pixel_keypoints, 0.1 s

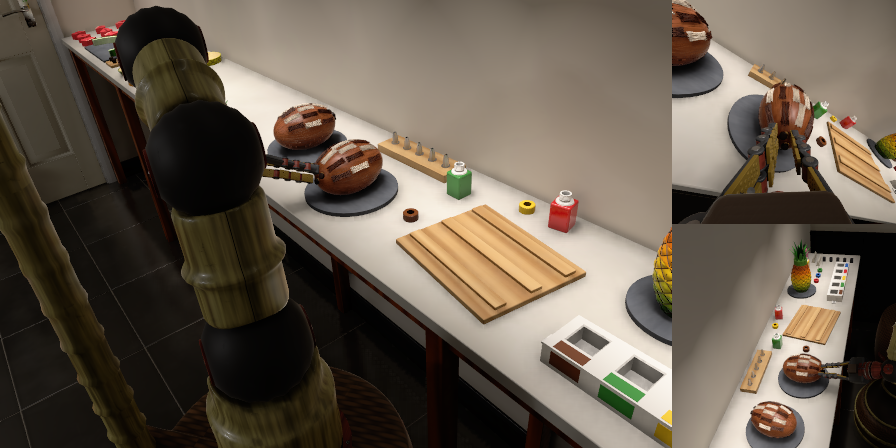R -62 -116 1217, 90 12 43, 44 -18 -88, 20. Base. Camera 1510, -11 -83 -55

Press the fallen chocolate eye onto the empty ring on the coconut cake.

R416404499465422499472415499
